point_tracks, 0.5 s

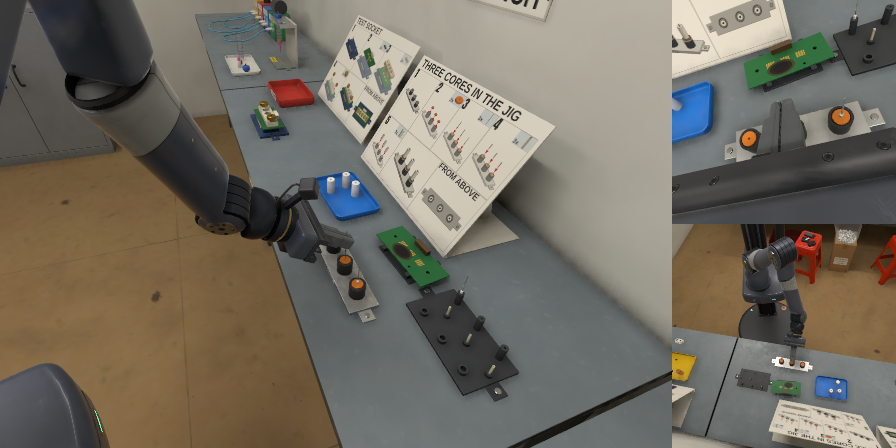R 15 29 636, 77 25 59, 35 61 -71, 0. Base. Camera 516, 3 -76 -64
0: (285.9, 222.3, 0.565)
1: (341.7, 235.8, 0.643)
2: (345.9, 243.3, 0.629)
base: (0.000, 0.000, 0.000)

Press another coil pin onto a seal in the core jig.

0: (286.4, 234.3, 0.581)
1: (340.7, 246.1, 0.659)
2: (344.8, 253.5, 0.645)
